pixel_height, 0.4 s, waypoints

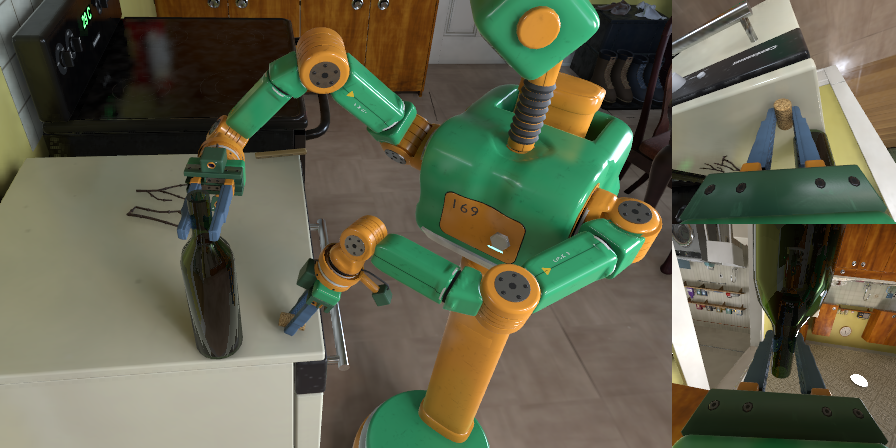R -153 459 514, -1 0 -100, 100 1 -1, 28. L -35 697 563, -43 90 7, -14 1 -99, 22. Camera 717, 3 65 76, 100 -5 0

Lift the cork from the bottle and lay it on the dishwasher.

R198229257500500500472 L292321016500500500490
